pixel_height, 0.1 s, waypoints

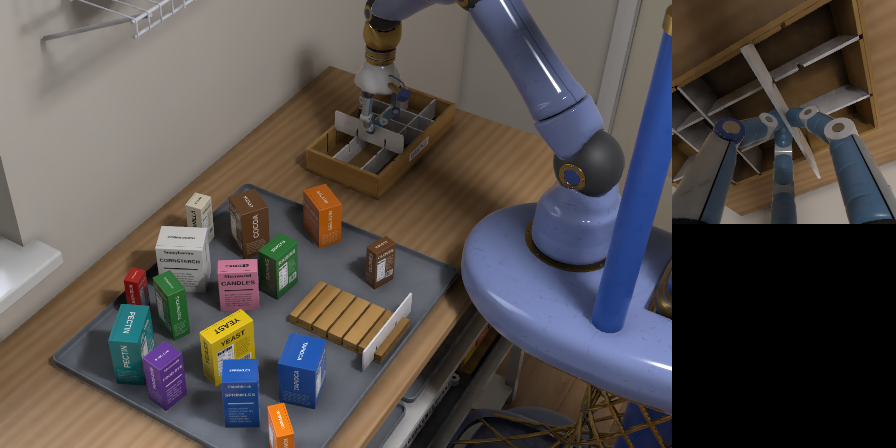R 93 1179 1696, -4 100 -7, -100 -4 -1, 0, tips 0 -6 146, 8 6 147, -6 3 145. Base. Camera 1273, 1 65 76, 100 -1 0

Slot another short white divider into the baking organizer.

R373128084500500500500t500512493i483489488m514493490 B500500500
